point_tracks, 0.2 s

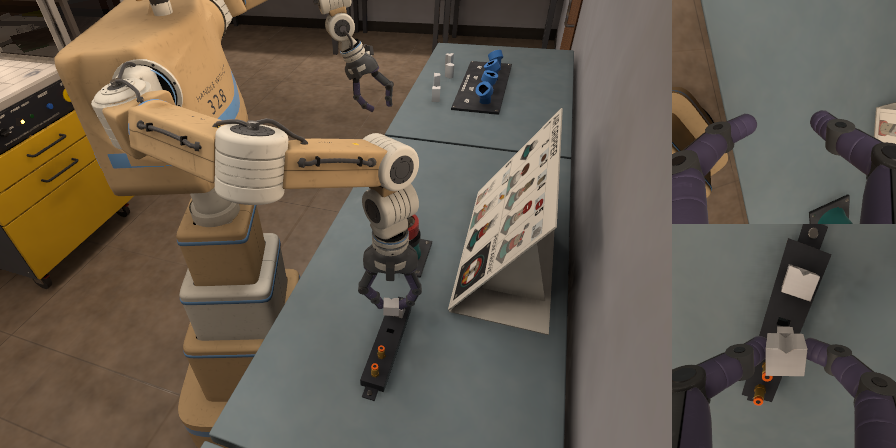R 101 147 885, 8 76 64, 99 0 -12, 21, tips 0 -18 144, 0 20 146. L 120 -331 1316, 47 70 54, 81 -10 -58, 40, tips 0 28 146, 0 -28 147. Base. Camera 780, -7 -76 -64
0: (389.3, 255.6, 0.808)
1: (378.5, 301.7, 0.887)
2: (400.5, 302.2, 0.882)
3: (0.000, -0.018, 0.144)
4: (0.000, 0.020, 0.146)
10: (359.1, 65.2, 1.251)
11: (387.8, 100.5, 1.298)
12: (369.2, 105.9, 1.333)
13: (0.000, 0.028, 0.146)
14: (0.000, -0.028, 0.147)
base: (0.000, 0.000, 0.000)

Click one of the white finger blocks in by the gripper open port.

0: (390.5, 236.1, 0.803)
1: (383.9, 285.8, 0.878)
2: (397.2, 282.9, 0.881)
3: (0.000, 0.014, 0.126)
4: (0.000, -0.027, 0.114)
10: (359.1, 65.1, 1.252)
11: (387.8, 100.5, 1.299)
12: (369.1, 105.9, 1.333)
